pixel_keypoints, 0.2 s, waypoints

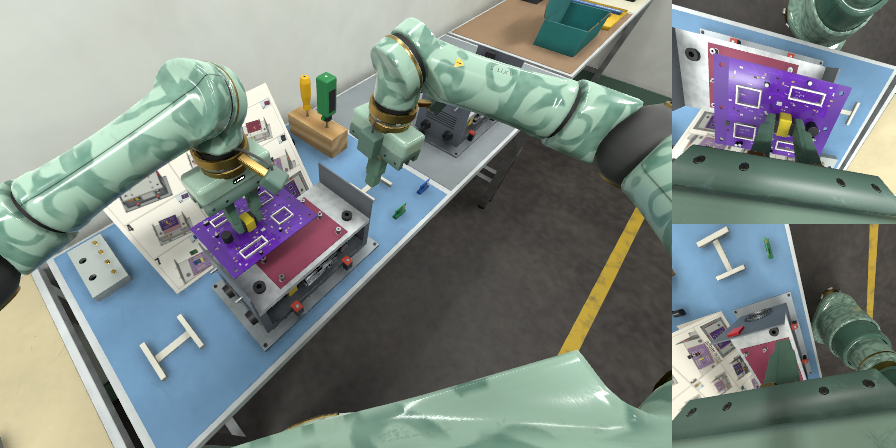R 67 -83 559, -10 60 80, 65 64 -40, 0. L -144 -8 501, 0 60 80, -70 57 -43, 25. Base. Camera 646, 0 -59 -80

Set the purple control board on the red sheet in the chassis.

R552345500531425502541436498 L421418596430498592439489568 B500500500
